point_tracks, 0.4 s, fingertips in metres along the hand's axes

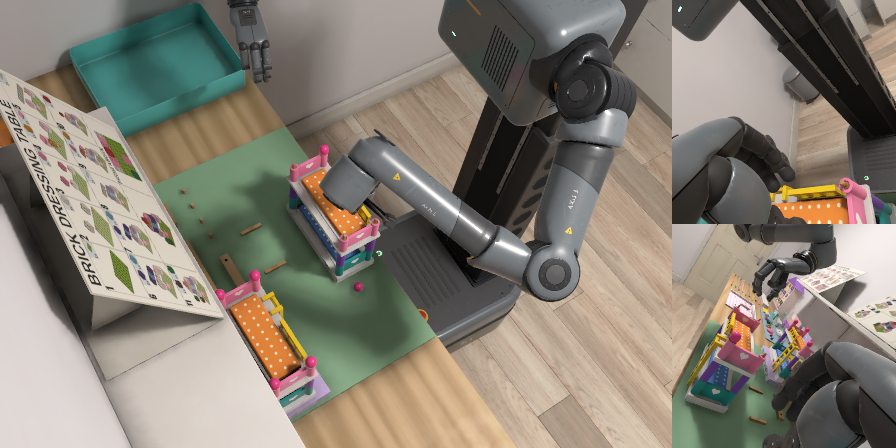R -162 -328 1529, 2 76 65, 22 63 -74, 22, tips 17 28 123, 25 66 124, 6 66 124, -13 40 66. L 46 -49 1353, -18 44 88, -46 76 -47, 34, tips 17 -22 123, 26 -71 124, 6 -72 124, -13 -40 67. Base. Camera 1415, 6 -50 -86
0: (254.6, 17.8, 1.450)
1: (258.2, 66.1, 1.544)
2: (261.0, 75.3, 1.513)
3 thumb: (0.017, 0.028, 0.123)
4 index: (0.025, 0.066, 0.124)
5 middle: (0.006, 0.066, 0.124)
6 ring: (-0.013, 0.040, 0.066)
10: (373.2, 165.4, 1.248)
11: (352.7, 207.9, 1.341)
12: (365.2, 187.1, 1.366)
13 thumb: (0.017, -0.022, 0.123)
14 index: (0.026, -0.071, 0.124)
15 middle: (0.006, -0.072, 0.124)
16 ring: (-0.013, -0.040, 0.067)
base: (0.000, 0.000, 0.000)

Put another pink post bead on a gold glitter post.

0: (254.5, 17.9, 1.451)
1: (258.1, 66.1, 1.544)
2: (260.9, 75.3, 1.513)
6 ring: (-0.013, 0.040, 0.067)
10: (386.3, 217.6, 1.275)
11: (361.5, 252.3, 1.370)
12: (376.6, 232.6, 1.394)
13 thumb: (0.017, -0.021, 0.123)
16 ring: (-0.013, -0.040, 0.066)
